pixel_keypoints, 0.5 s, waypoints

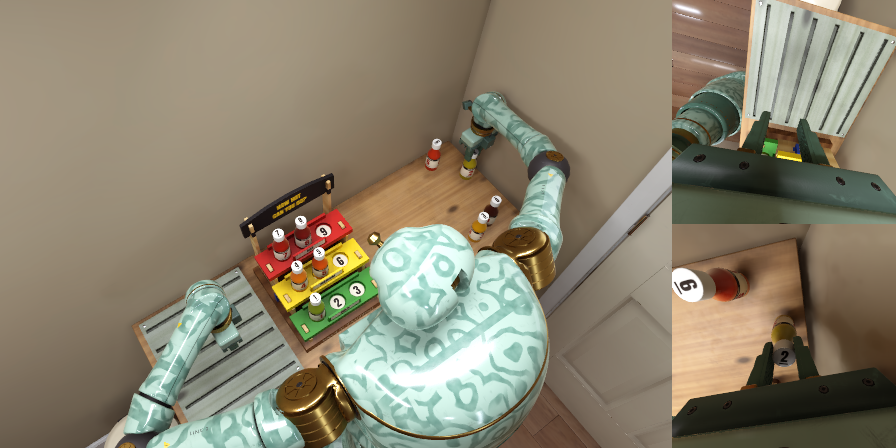R 414 -212 1610, 1 50 87, 81 -52 29, 27. L -247 259 1217, 2 50 87, -56 -71 42, 39. Base. Camera 2168, -1 -49 -87

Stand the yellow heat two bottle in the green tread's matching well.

R637358473625400477630395472 L381641499386652499398682500 B500500500
